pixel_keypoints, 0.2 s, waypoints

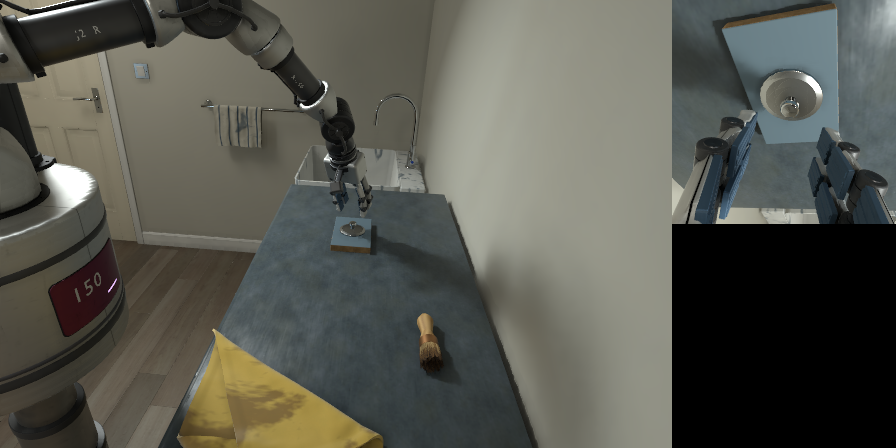R 44 -54 1062, 17 63 76, -88 -25 41, 53. Camera 543, 3 -89 -46

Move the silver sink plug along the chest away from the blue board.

R510429521526482523508474516
